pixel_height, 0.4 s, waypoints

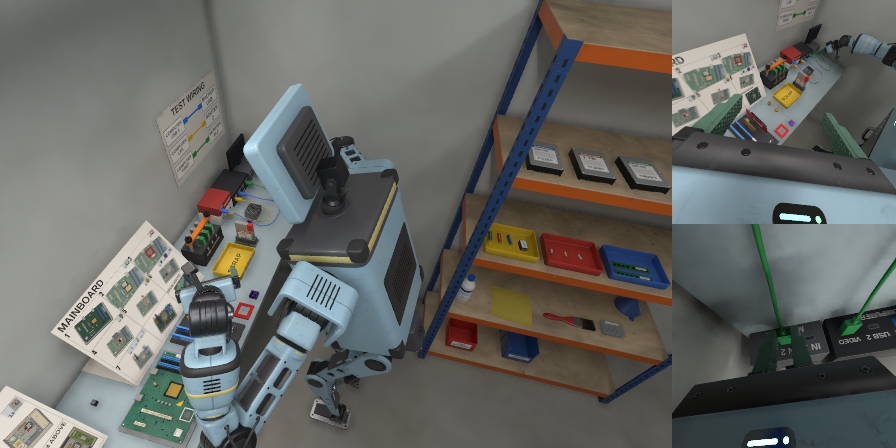R -309 1138 1451, -61 78 13, -20 0 -98, 19. L -278 767 547, -29 50 82, 94 -2 35, 110. Base. Camera 1174, 4 72 70, 100 -5 0

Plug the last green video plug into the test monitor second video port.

R258170036500500500481 L207276407500500500500 B500500500
